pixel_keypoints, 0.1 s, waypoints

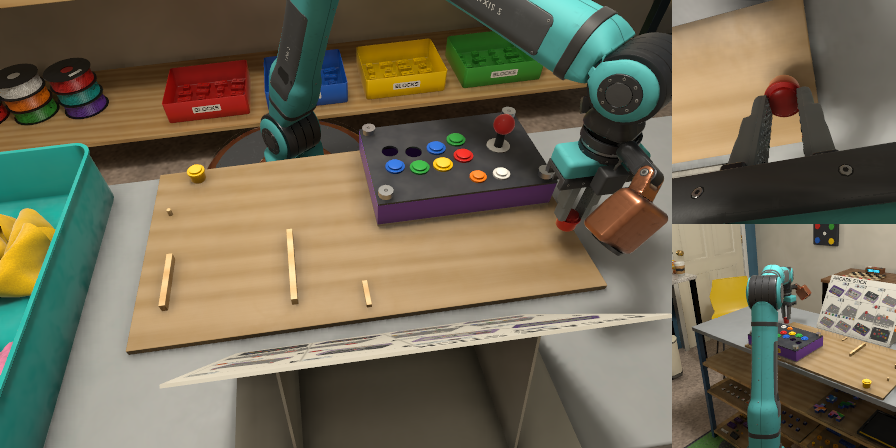R 361 -21 694, 5 66 75, 99 -13 4, 23. Camera 610, -6 -66 -75

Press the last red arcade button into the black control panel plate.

R746338474708440478727435477
